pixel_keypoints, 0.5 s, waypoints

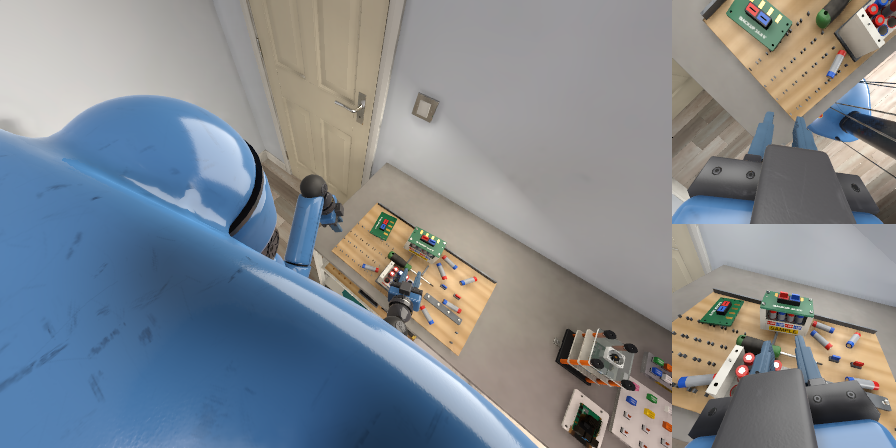R 260 174 766, 47 -52 71, 88 19 -44, 32. L 8 3 817, 32 47 82, -6 88 -48, 30. Base. Camera 874, 0 -48 -88

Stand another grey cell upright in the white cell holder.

R577607462586584475600582455 L490474500 B500500500
